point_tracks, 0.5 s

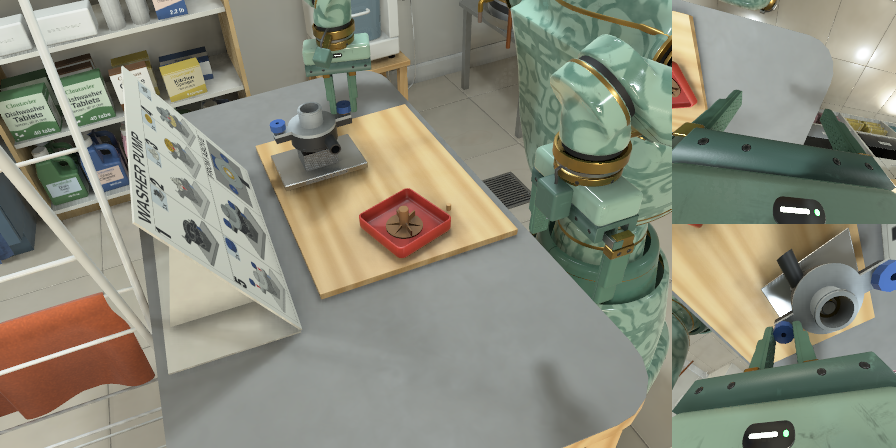R 13 -214 1056, 12 75 65, -99 9 7, 25. L 262 34 661, 11 75 66, 31 60 -74, 110. Base. Camera 658, -11 -75 -66
0: (334.4, 40.5, 0.978)
1: (354.9, 102.5, 1.055)
2: (329.9, 105.3, 1.058)
10: (586.1, 167.4, 0.582)
11: (605.7, 293.4, 0.613)
12: (535.9, 219.0, 0.709)
base: (0.000, 0.000, 0.000)

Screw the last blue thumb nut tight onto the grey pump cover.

0: (333.5, 40.6, 0.977)
1: (344.7, 106.1, 1.049)
2: (338.9, 101.7, 1.063)
10: (585.9, 167.7, 0.582)
11: (605.5, 293.7, 0.613)
12: (535.7, 219.3, 0.709)
